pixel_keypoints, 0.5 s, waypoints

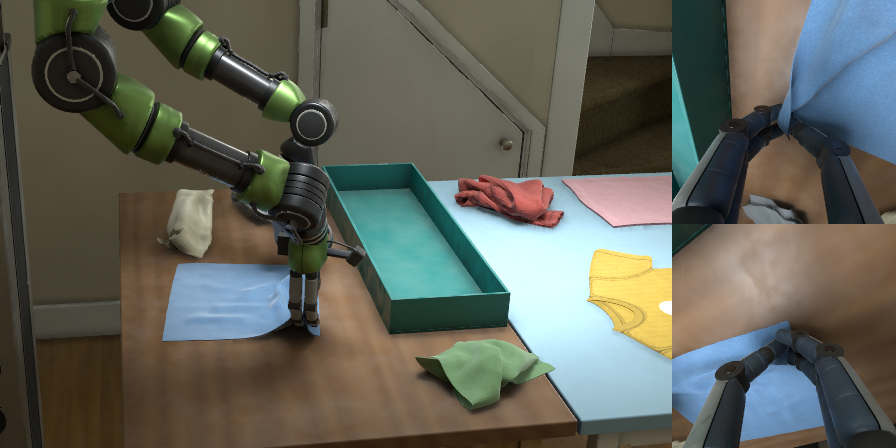R -44 141 1595, -3 92 40, -20 38 -90, 0, tips 0 -6 145, 12 -1 146, -12 3 148. L -49 50 1809, 24 87 43, -94 31 -12, 0, tips 0 4 146, 12 -6 148, -12 -5 146. Base. Camera 788, 4 -92 -39

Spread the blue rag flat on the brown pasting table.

R476529500478624510470650489t500476500i500529501m500524499 L457449501459549499489533502t500523499i500477499m500478500 B500500500
